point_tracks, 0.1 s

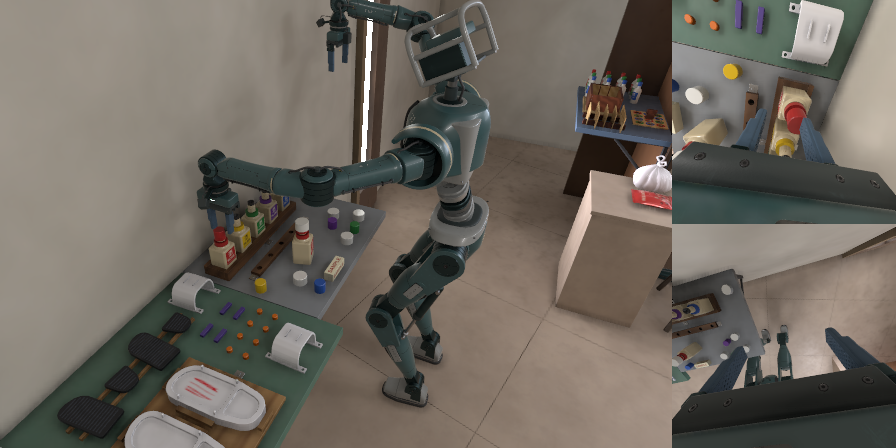R 9 -599 1738, -1 81 58, 42 -52 74, 110. L -334 8 1363, -2 81 58, -91 -26 33, 48. Base. Camera 985, 1 -81 -58
0: (337.7, 28.8, 1.668)
1: (329.9, 67.5, 1.690)
2: (344.4, 58.2, 1.786)
10: (216.1, 190.8, 1.293)
11: (211.7, 222.8, 1.374)
12: (230.9, 228.8, 1.352)
base: (0.000, 0.000, 0.000)

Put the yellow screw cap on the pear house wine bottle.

0: (337.8, 28.8, 1.669)
1: (329.9, 67.5, 1.690)
2: (344.4, 58.2, 1.786)
10: (218.9, 193.5, 1.287)
11: (212.7, 228.3, 1.357)
12: (235.9, 228.9, 1.356)
